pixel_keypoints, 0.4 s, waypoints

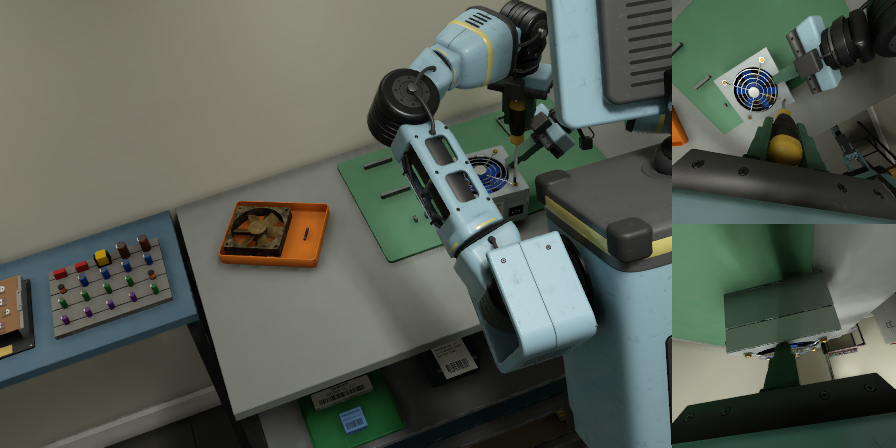R 374 -133 1635, -70 62 36, 24 68 -70, 0. L 351 -203 1488, 13 68 72, 88 25 -41, 31. Base. Camera 1235, -13 -69 -71

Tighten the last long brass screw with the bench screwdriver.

R719352503672404503676413503 L680265501682340509672345492 B500500500
